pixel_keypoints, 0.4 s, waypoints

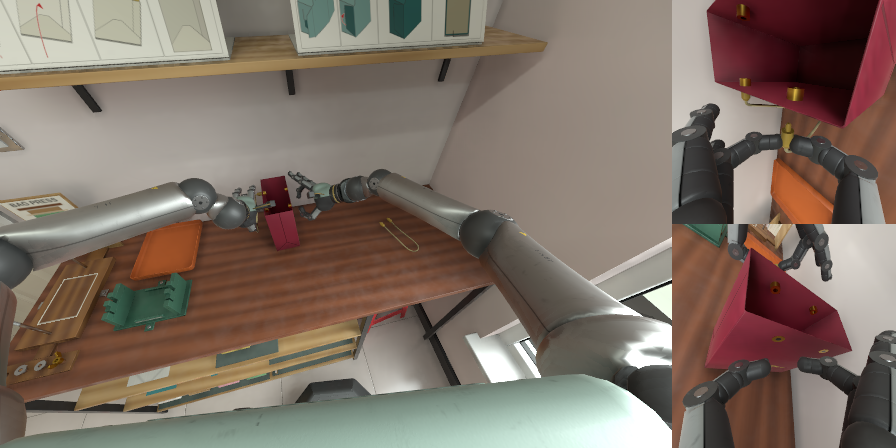R -132 -74 786, -86 14 50, -18 -98 -4, 27, tips 0 -23 129, 23 100 131, 0 22 131, -23 100 131. L -286 -42 758, -14 -7 99, 20 97 10, 5, tips 0 15 128, 23 -79 145, 0 -8 130, -23 -79 145. Base. Camera 722, 0 -65 -76

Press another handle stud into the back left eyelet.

R489457499463479500459455499t500500500i500504496m500500500r500504496 L407481500416483499415477500t500485490i500500500m500525481r500500500 B500500500
